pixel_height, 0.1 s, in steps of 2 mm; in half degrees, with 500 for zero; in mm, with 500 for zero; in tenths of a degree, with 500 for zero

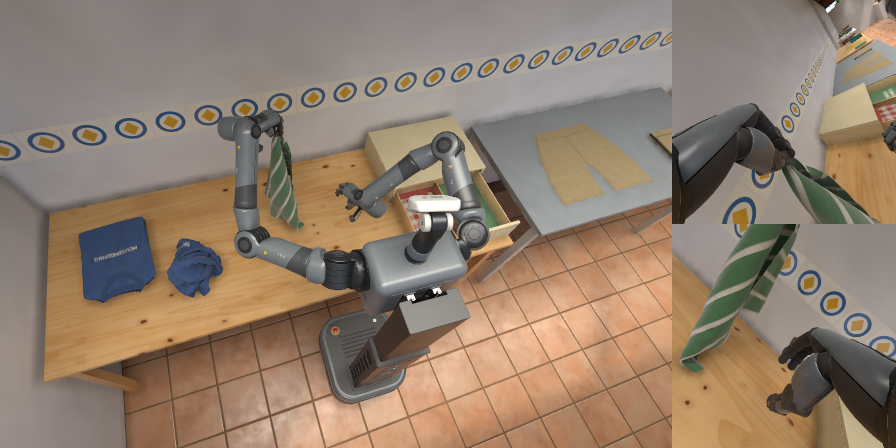R 140 1335 873, -17 95 25, -52 -31 80, 50, tips 17 14 124, 27 80 125, 6 80 124, -16 80 121. L -122 1009 935, 26 92 31, -59 40 -70, 0, tips 13 -42 123, 23 -46 123, 6 -51 126, -13 -48 121. Base. Camera 2379, 7 87 49, 100 -8 0

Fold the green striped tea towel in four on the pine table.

R343199524502499501499t500500500i500500500m500500500r500500500 L278130689501516499501t509465481i498518490m500513493r500500500 B500500500
